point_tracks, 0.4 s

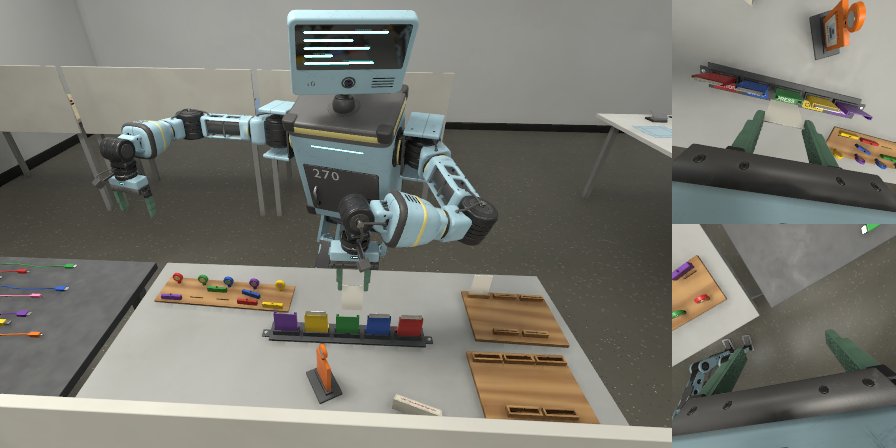R -654 -48 1187, -1 84 55, -95 -19 27, 110. L 43 152 898, -1 84 55, -100 -3 3, 53. Base. Camera 816, 1 -83 -55
0: (125.9, 175.5, 1.121)
1: (153.0, 212.0, 1.170)
2: (121.6, 205.1, 1.205)
10: (353.7, 245.4, 0.832)
11: (337.4, 283.4, 0.899)
12: (366.7, 284.4, 0.896)
base: (0.000, 0.000, 0.000)

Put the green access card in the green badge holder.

0: (125.9, 175.4, 1.121)
1: (153.1, 211.9, 1.170)
2: (121.7, 205.0, 1.205)
10: (349.4, 249.4, 0.835)
11: (334.1, 287.0, 0.902)
12: (361.7, 288.1, 0.900)
